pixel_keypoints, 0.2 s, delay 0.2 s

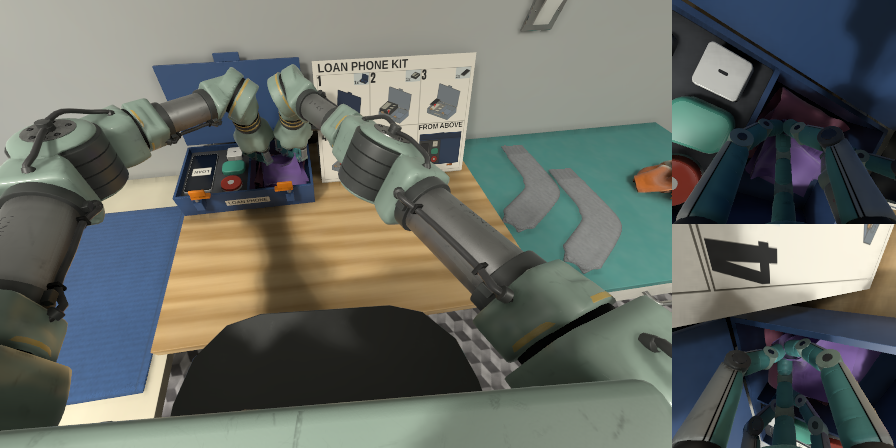R -118 -201 753, -12 26 96, -37 88 -29, 1, tips 0 -7 146, 10 3 147, -7 5 146. L -203 -189 742, -4 25 97, 38 -89 25, 1, tips 0 7 146, 6 -5 147, -8 -6 147. Base. Head -4 53. Camera 546, 0 -60 -80

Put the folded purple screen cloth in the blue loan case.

R456346468461378477454396468t500487501i507508499m489505500 L414351470434369488418414461t500542500i537481499m465481499 B500500500 E499500
